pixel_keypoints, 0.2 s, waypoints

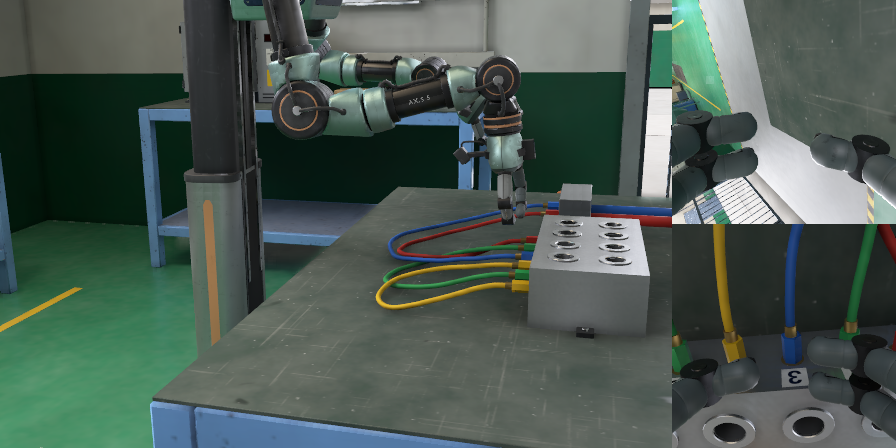R 289 -4 1321, 14 96 23, 32 -26 91, 26, tips 0 -22 129, 12 21 131, -12 21 130. L 406 -209 1853, 79 60 -10, -45 69 56, 28, tips 0 23 130, 12 -23 131, -12 -22 131. Base. Camera 1256, -2 -97 -24

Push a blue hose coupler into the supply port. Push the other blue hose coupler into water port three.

R648374490660489483675468492t500487503i500516506m500515506 L632318500667377501681350499t500500500i500501500m500500500 B500500500
